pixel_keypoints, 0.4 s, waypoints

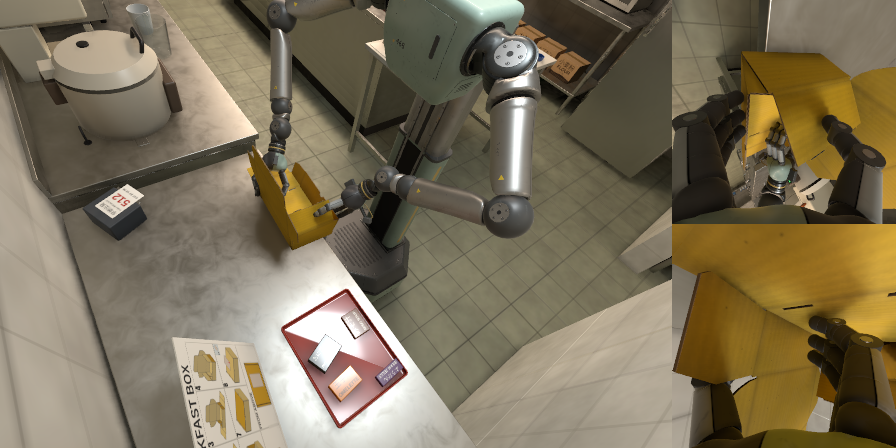R -238 -105 1186, -18 98 2, 95 17 26, 56, tips 0 -38 145, 23 36 146, 0 36 146, -23 36 146. L -28 -40 1107, -76 40 51, -51 12 -85, 91, tips 0 55 145, 23 -53 147, 0 -53 147, -23 -54 147. Base. Camera 1780, 15 -57 -81

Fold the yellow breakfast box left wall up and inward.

R441409517424455516443461515t500503500i500521502m500500500r500500500 L518458499482483504498479496t500500500i500500500m500500500r500503500 B501500500
